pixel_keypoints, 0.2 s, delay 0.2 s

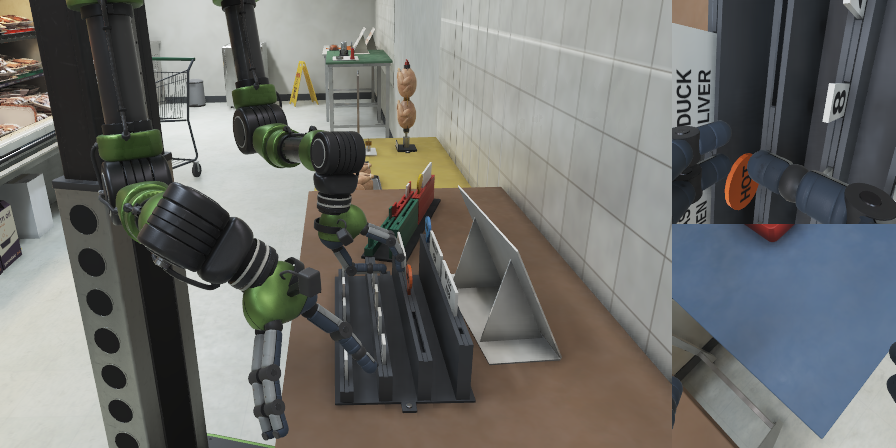R -14 184 649, 43 90 -8, -69 28 -67, 126, tips 0 -75 146, 12 74 147, -12 74 147. L 77 92 1058, 59 78 23, -81 56 19, 12, tips 0 -12 133, 12 -41 147, -12 -41 147. Base. Camera 622, -2 -93 -37

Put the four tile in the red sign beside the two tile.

R440600500 L494555405526648407544630407t500500500i500501500m500501501 B500500500
